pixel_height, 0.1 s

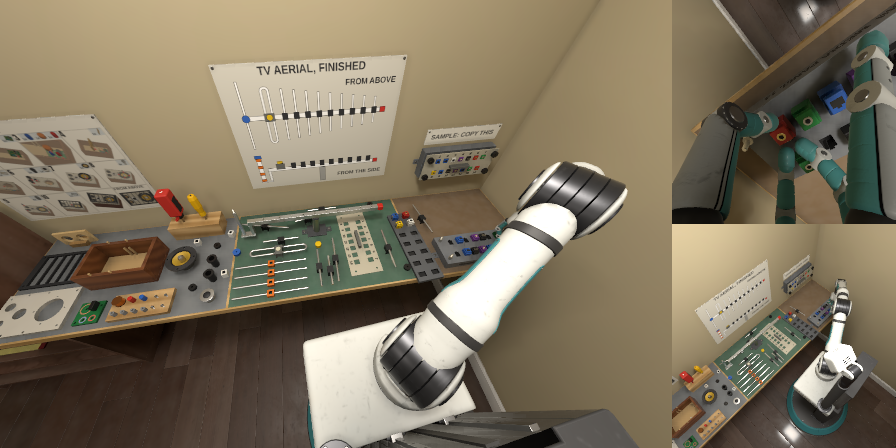R 639 696 494, 1 100 -1, -16 1 99, 28, tips 0 -23 145, 99 -33 141, 10 19 145, -10 19 145, -89 -29 145. Base. Camera 758, 0 77 64, 100 0 0

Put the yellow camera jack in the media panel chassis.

R505236088501509500503t500499501i506498495m503501501r497502501l489496494 B500500500
